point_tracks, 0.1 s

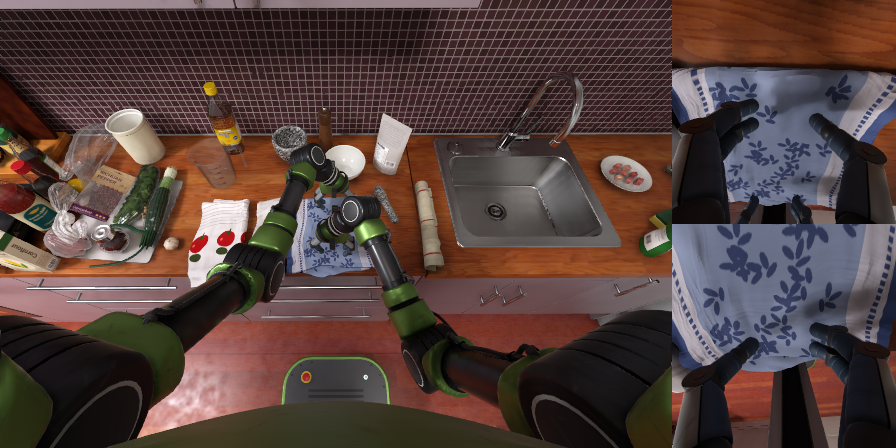R -8 79 889, 2 50 87, 100 -1 -1, 56, tips 0 -37 145, 12 36 146, -12 36 146. L -7 -68 973, -2 46 89, 100 1 1, 55, tips 0 37 145, 12 -35 147, -12 -36 147. Base. Head 0 60. Camera 1736, 0 -50 -87
0: (331.3, 230.4, 0.785)
1: (320.1, 249.1, 0.890)
2: (344.8, 248.8, 0.889)
3: (0.000, -0.037, 0.145)
4: (0.012, 0.036, 0.146)
5: (-0.012, 0.036, 0.146)
10: (333.2, 181.7, 0.867)
11: (344.1, 202.9, 0.974)
12: (321.5, 202.7, 0.973)
13: (0.000, 0.037, 0.145)
14: (0.012, -0.035, 0.147)
15: (-0.012, -0.036, 0.147)
base: (0.000, 0.000, 0.000)
head: (-0.001, 1.050)

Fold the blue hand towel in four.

0: (330.8, 232.4, 0.795)
1: (319.8, 250.7, 0.900)
2: (344.2, 250.4, 0.899)
10: (332.9, 183.9, 0.876)
11: (343.8, 204.7, 0.983)
12: (321.3, 204.4, 0.982)
14: (0.012, -0.036, 0.147)
head: (0.001, 1.049)
